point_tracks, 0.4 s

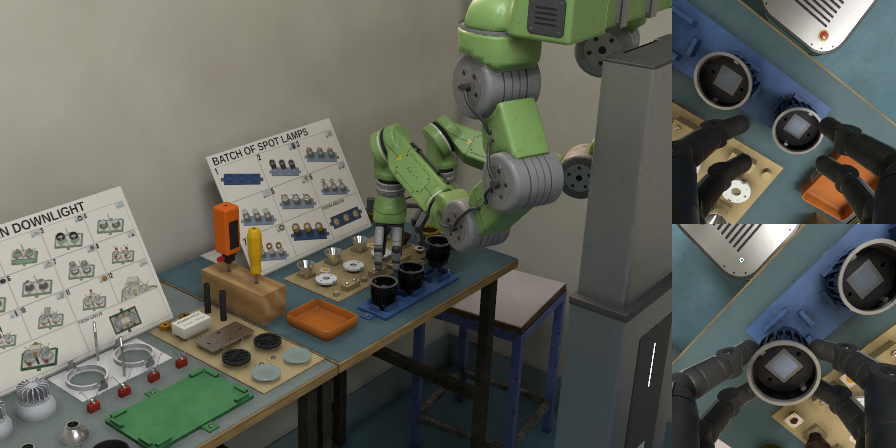R 233 41 2202, 0 92 40, -99 5 -11, 40, tips 19 -28 146, 18 28 146, -18 28 146, -18 -28 146. L 113 72 2070, 0 92 39, -13 39 -91, 55, tips 18 36 146, 18 -36 146, -18 -35 146, -18 36 147. Base. Camera 995, 0 -92 -39
0: (439.5, 192.0, 2.154)
1: (450.1, 240.2, 2.206)
2: (424.2, 241.5, 2.199)
3: (0.019, -0.028, 0.146)
4: (0.018, 0.028, 0.146)
5: (-0.018, 0.028, 0.146)
6: (-0.018, -0.028, 0.146)
10: (389.3, 204.8, 2.023)
11: (386.5, 264.2, 2.035)
12: (389.3, 249.5, 2.104)
13: (0.018, 0.036, 0.146)
14: (0.018, -0.036, 0.146)
15: (-0.018, -0.035, 0.146)
16: (-0.018, 0.036, 0.147)
base: (0.000, 0.000, 0.000)

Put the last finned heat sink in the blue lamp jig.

0: (437.9, 195.3, 2.151)
1: (445.6, 244.2, 2.199)
2: (425.9, 244.8, 2.196)
3: (0.018, -0.016, 0.142)
4: (0.018, 0.010, 0.141)
5: (-0.018, 0.010, 0.141)
6: (-0.018, -0.010, 0.140)
10: (389.4, 204.7, 2.023)
11: (386.6, 264.3, 2.035)
12: (389.4, 249.4, 2.104)
15: (-0.018, -0.036, 0.146)
